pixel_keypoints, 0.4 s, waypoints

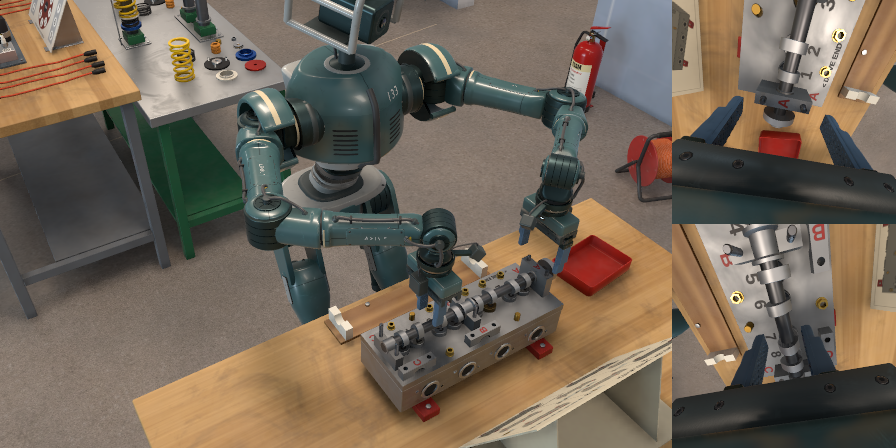R 183 170 1322, 2 76 65, 50 55 -67, 40. L 425 60 1413, 1 77 64, -50 -55 67, 91. Base. Camera 1162, -2 -77 -64

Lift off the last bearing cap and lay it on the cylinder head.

R597562500 L709501521 B500500500
